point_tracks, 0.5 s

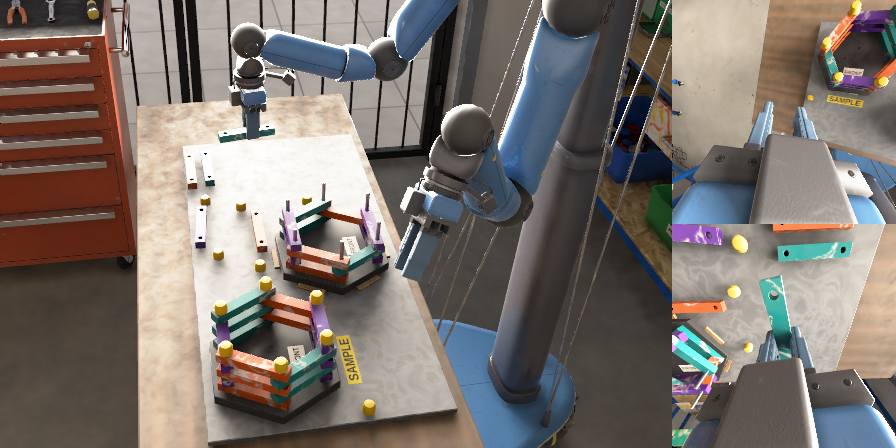R -196 -216 1848, -4 78 62, -35 -60 72, 21. L 110 65 1217, -37 91 17, -21 -26 94, 32. Base. Camera 2020, 4 -78 -62
0: (248.8, 83.1, 1.773)
1: (252.5, 134.0, 1.833)
2: (247.7, 124.9, 1.862)
10: (438.7, 193.4, 1.196)
11: (402.8, 260.9, 1.242)
12: (412.8, 271.6, 1.193)
base: (0.000, 0.000, 0.000)

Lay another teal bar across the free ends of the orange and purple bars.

0: (281.1, 103.2, 1.694)
1: (283.1, 153.2, 1.762)
2: (279.5, 148.6, 1.776)
10: (438.9, 193.5, 1.196)
11: (403.0, 261.0, 1.241)
12: (413.0, 271.7, 1.192)
